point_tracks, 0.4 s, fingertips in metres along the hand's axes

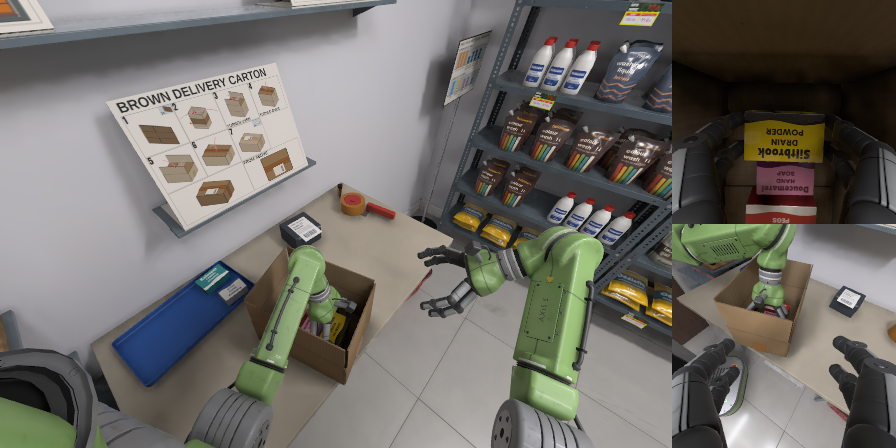R 208 132 611, -77 32 55, 15 -74 65, 110, tips 18 -63 147, 18 63 147, -18 63 147, -18 -63 146. L -3 286 742, 25 78 57, -42 62 -67, 88, tips 18 52 147, 18 -51 147, -18 -52 147, -18 52 147. Base. Camera 782, 0 -73 -68
0: (484.6, 269.1, 0.546)
1: (429.7, 308.7, 0.569)
2: (425.5, 257.6, 0.654)
3 thumb: (0.018, -0.063, 0.147)
4 index: (0.018, 0.063, 0.147)
5 middle: (-0.018, 0.063, 0.147)
6 ring: (-0.018, -0.063, 0.146)
10: (321.7, 300.3, 0.673)
11: (325.0, 345.6, 0.706)
12: (341.7, 311.2, 0.778)
13 thumb: (0.018, 0.052, 0.147)
14 index: (0.018, -0.051, 0.147)
15 middle: (-0.018, -0.052, 0.147)
16 ring: (-0.018, 0.052, 0.147)
base: (0.000, 0.000, 0.000)

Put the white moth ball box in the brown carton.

0: (484.6, 269.1, 0.545)
1: (429.7, 308.7, 0.569)
2: (425.5, 257.7, 0.653)
3 thumb: (0.018, -0.063, 0.146)
5 middle: (-0.018, 0.062, 0.146)
6 ring: (-0.018, -0.062, 0.146)
10: (319.4, 279.8, 0.609)
11: (323.1, 331.8, 0.641)
12: (343.0, 291.9, 0.717)
13 thumb: (0.018, 0.058, 0.147)
14 index: (0.018, -0.056, 0.147)
15 middle: (-0.018, -0.056, 0.147)
16 ring: (-0.018, 0.056, 0.147)
